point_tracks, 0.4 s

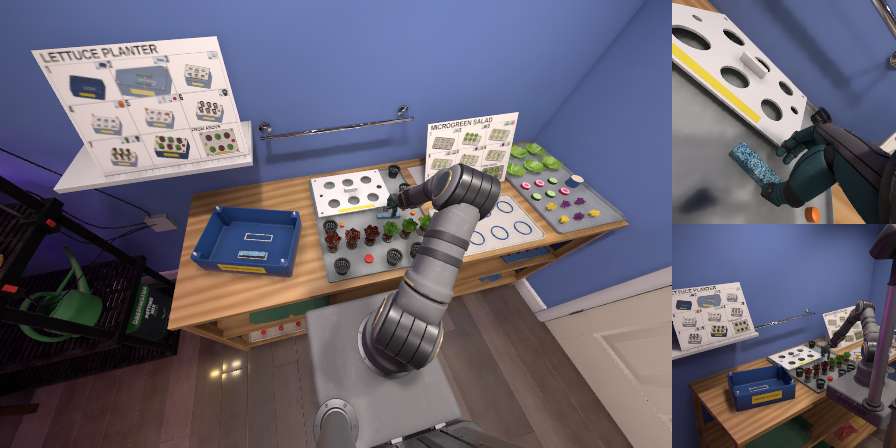R 229 -55 924, 0 61 79, -5 -79 61, 36, tips 13 15 104, 20 64 105, 5 63 105. Base. Head -13 55. Camera 1521, 0 -58 -82
0: (396.7, 188.5, 0.829)
1: (391.8, 214.9, 0.908)
2: (389.1, 204.7, 0.941)
3: (0.013, 0.015, 0.104)
4: (0.020, 0.064, 0.105)
5: (0.005, 0.063, 0.105)
base: (0.000, 0.000, 0.000)
head: (-0.231, 0.956)

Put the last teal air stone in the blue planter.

0: (395.7, 192.1, 0.845)
1: (390.6, 217.0, 0.925)
2: (388.3, 208.3, 0.954)
3: (0.013, 0.022, 0.104)
4: (0.020, 0.060, 0.105)
5: (0.005, 0.061, 0.105)
